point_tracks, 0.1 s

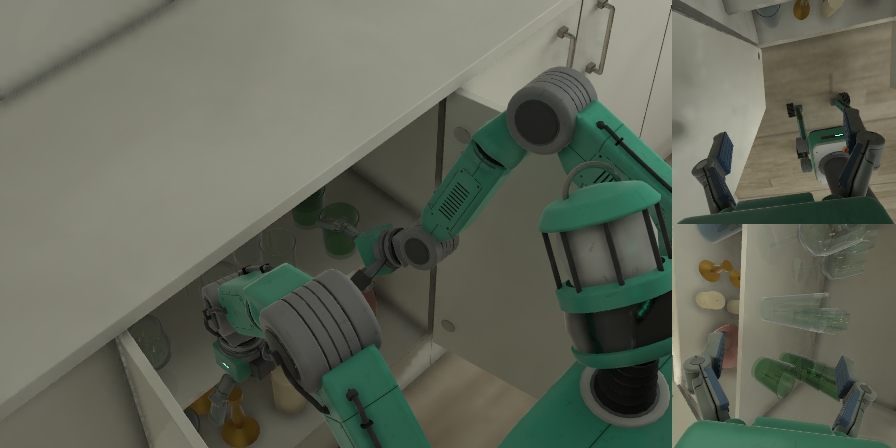R -1 59 1905, -70 14 70, -40 -89 -22, 116. L -125 246 1615, 3 66 75, 69 -56 46, 116. Base. Camera 1600, -3 -66 -75
0: (384.8, 248.4, 1.821)
1: (350.0, 291.3, 1.920)
2: (318.9, 222.1, 1.891)
10: (242.6, 342.8, 1.525)
11: (283.2, 361.5, 1.646)
12: (216.4, 419.6, 1.583)
base: (0.000, 0.000, 0.000)

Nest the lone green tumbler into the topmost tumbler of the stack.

0: (379.5, 256.8, 1.851)
1: (326.3, 288.6, 1.937)
2: (327.5, 212.0, 1.925)
10: (242.6, 342.6, 1.525)
11: (283.2, 361.4, 1.646)
12: (216.4, 419.5, 1.583)
